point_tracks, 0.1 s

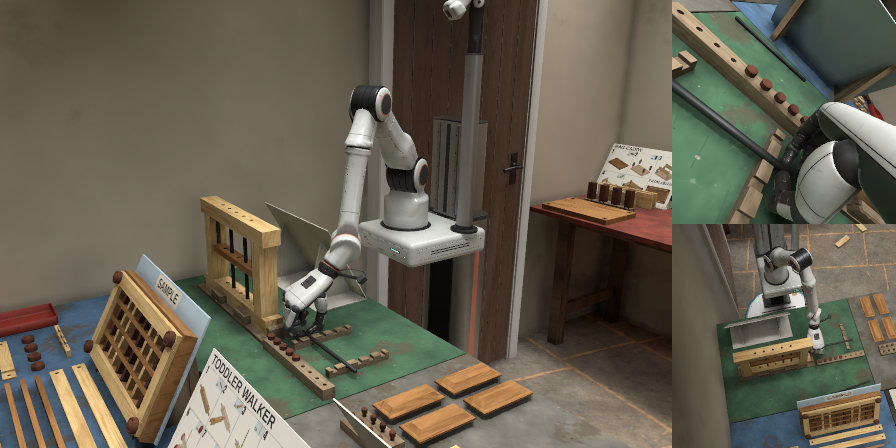R -92 324 1794, -8 93 37, -84 14 -53, 0, tips 25 50 154, 26 78 156, 9 62 100, -14 57 89, -30 56 81. Base. Camera 1595, 0 -96 -29
0: (305.5, 299.0, 1.750)
1: (305.9, 335.0, 1.800)
2: (299.9, 336.6, 1.789)
3: (0.025, 0.050, 0.154)
4: (0.026, 0.078, 0.156)
5: (0.009, 0.062, 0.100)
6: (-0.014, 0.057, 0.089)
7: (-0.030, 0.056, 0.081)
base: (0.000, 0.000, 0.000)

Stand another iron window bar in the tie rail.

0: (305.4, 299.0, 1.750)
1: (305.8, 335.0, 1.799)
2: (299.8, 336.6, 1.789)
3: (0.025, 0.058, 0.151)
4: (0.027, 0.070, 0.152)
5: (0.009, 0.062, 0.097)
6: (-0.014, 0.058, 0.085)
7: (-0.029, 0.057, 0.078)
